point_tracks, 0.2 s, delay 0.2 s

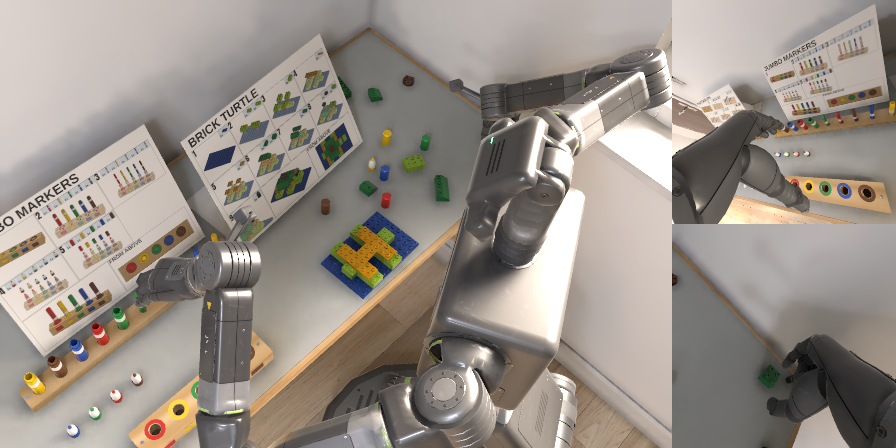R 373 -236 1794, -4 53 85, 52 -71 47, 31, tips 15 15 124, 15 78 125, 7 44 74, -10 40 66, -21 39 60. L -252 120 1236, -4 53 85, 95 29 -14, 96, tips 15 12 123, 21 -106 124, 4 -106 125, -13 -107 122, -28 -104 102. Base. Camera 1455, 4 -53 -85
0: (501.4, 91.2, 1.692)
1: (485.3, 132.0, 1.782)
2: (494.1, 118.2, 1.806)
3: (0.015, 0.015, 0.124)
4: (0.015, 0.078, 0.125)
5: (0.007, 0.044, 0.074)
6: (-0.010, 0.040, 0.066)
7: (-0.021, 0.039, 0.060)
10: (172.8, 259.9, 1.135)
11: (215.8, 305.9, 1.228)
12: (151.5, 285.0, 1.244)
13: (0.015, 0.012, 0.123)
14: (0.021, -0.106, 0.124)
15: (0.004, -0.106, 0.125)
16: (-0.013, -0.107, 0.122)
17: (-0.028, -0.104, 0.102)
base: (0.000, 0.000, 0.000)

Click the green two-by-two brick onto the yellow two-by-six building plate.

0: (505.4, 89.1, 1.716)
1: (487.8, 128.4, 1.807)
2: (500.2, 117.0, 1.828)
6: (-0.010, 0.041, 0.066)
10: (172.5, 260.1, 1.135)
11: (215.6, 306.0, 1.228)
12: (151.4, 285.1, 1.244)
